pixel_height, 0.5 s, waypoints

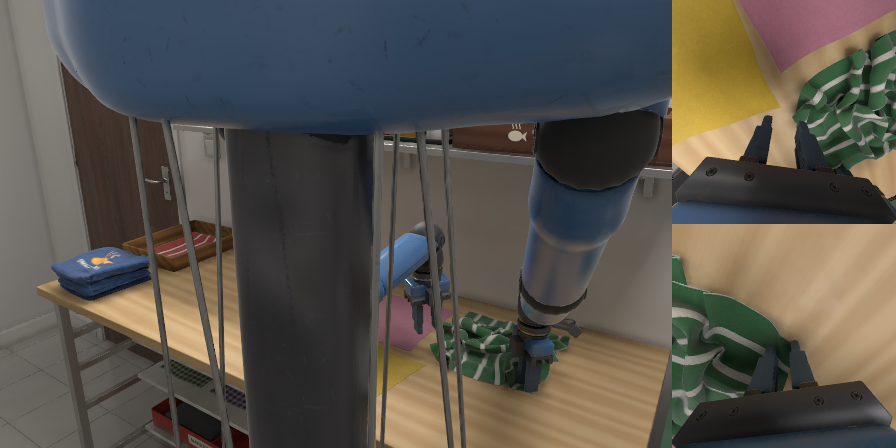R 415 710 1050, 0 100 0, 15 1 -99, 20. L 202 615 1145, 5 100 8, 96 -7 27, 34. Base. Camera 724, -1 30 95, 100 2 0

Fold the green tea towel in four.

R527383010500500501495 L426324108500500500500 B500500500
